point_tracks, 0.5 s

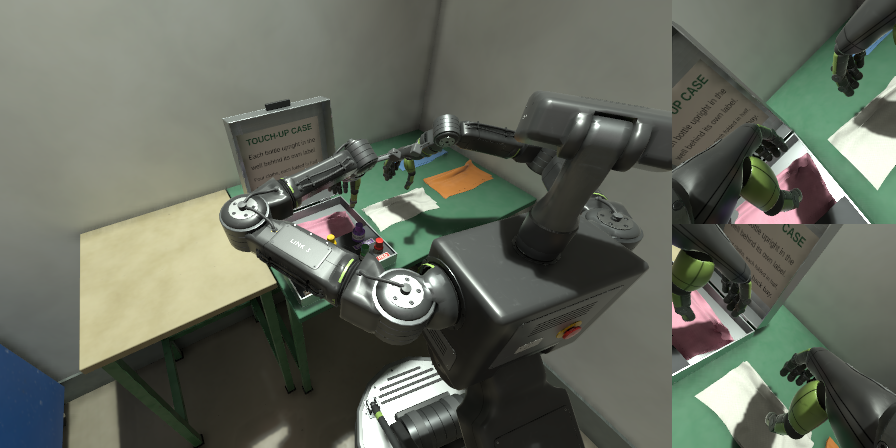R 192 -134 995, -4 76 65, -72 -47 51, 55, tips 15 12 124, 21 82 126, 4 82 126, -13 82 122, -27 85 109. L 35 -80 937, 0 73 68, 34 64 -69, 55, tips 15 -12 124, 22 -82 125, 4 -82 125, -12 -83 122, -28 -85 110. Base. Camera 1497, -1 -73 -68
0: (403.3, 144.5, 0.917)
1: (406.6, 184.8, 0.976)
2: (386.9, 175.1, 1.014)
3: (0.015, 0.012, 0.124)
4: (0.021, 0.082, 0.126)
5: (0.004, 0.082, 0.126)
6: (-0.013, 0.082, 0.122)
7: (-0.027, 0.085, 0.109)
10: (347.9, 160.1, 0.856)
11: (351.7, 203.2, 0.911)
12: (342.4, 188.4, 0.963)
13: (0.015, -0.012, 0.124)
14: (0.022, -0.082, 0.125)
15: (0.004, -0.082, 0.125)
16: (-0.012, -0.083, 0.122)
17: (-0.028, -0.085, 0.110)
base: (0.000, 0.000, 0.000)

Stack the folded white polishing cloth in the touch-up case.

0: (417.1, 141.4, 0.971)
1: (419.7, 179.9, 1.029)
2: (400.1, 170.8, 1.068)
4: (0.021, 0.083, 0.126)
6: (-0.013, 0.083, 0.122)
10: (368.6, 156.7, 0.907)
11: (371.5, 197.8, 0.962)
12: (361.2, 184.0, 1.014)
14: (0.021, -0.082, 0.125)
17: (-0.028, -0.084, 0.110)
